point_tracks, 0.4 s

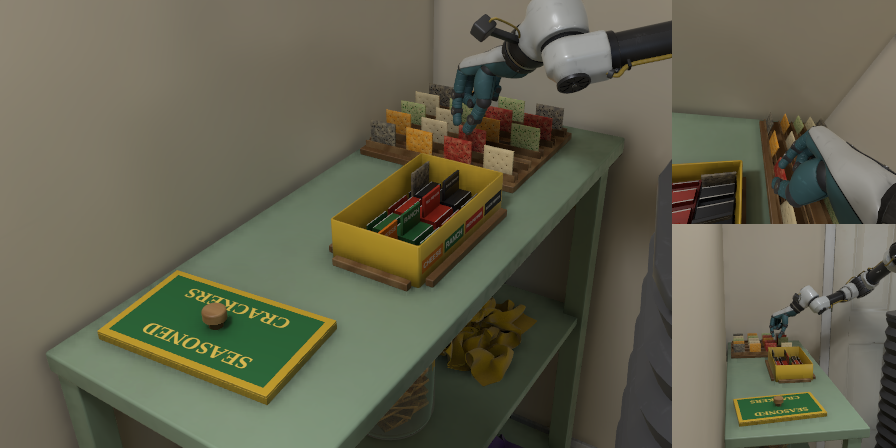R 197 -159 1214, -23 85 47, -39 -52 76, 5, tips 15 32 125, 15 61 125, 6 43 73, -10 41 65, -21 39 59. Base. Camera 589, -5 -86 -50
0: (487.5, 46.0, 1.158)
1: (466.7, 123.8, 1.204)
2: (458.3, 117.0, 1.224)
3: (0.015, 0.032, 0.125)
4: (0.015, 0.061, 0.125)
5: (0.006, 0.043, 0.073)
6: (-0.010, 0.041, 0.065)
7: (-0.021, 0.039, 0.059)
base: (0.000, 0.000, 0.000)

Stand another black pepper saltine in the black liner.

0: (523.0, 29.4, 1.207)
1: (507.3, 103.7, 1.264)
2: (506.5, 97.2, 1.285)
3: (0.015, 0.032, 0.124)
5: (0.006, 0.044, 0.074)
7: (-0.021, 0.039, 0.060)
